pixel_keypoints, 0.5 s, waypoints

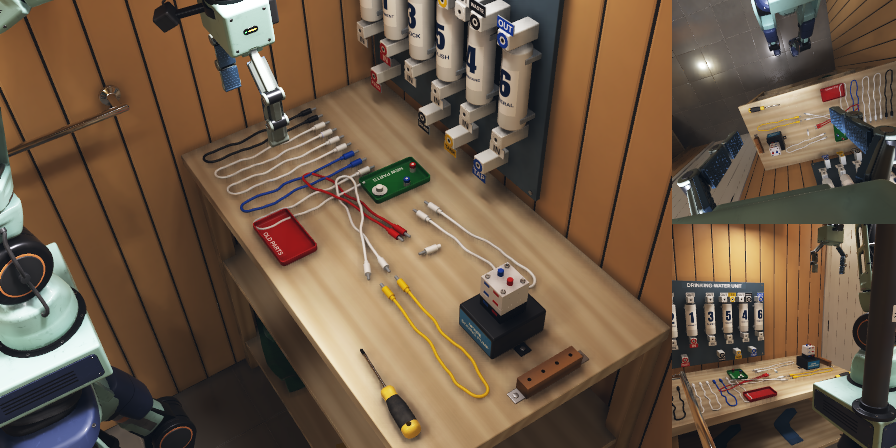R -110 -148 1071, 9 71 70, -49 -58 65, 138. Base. Camera 2037, -9 -71 -70

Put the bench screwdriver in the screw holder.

R404220500 B579448506
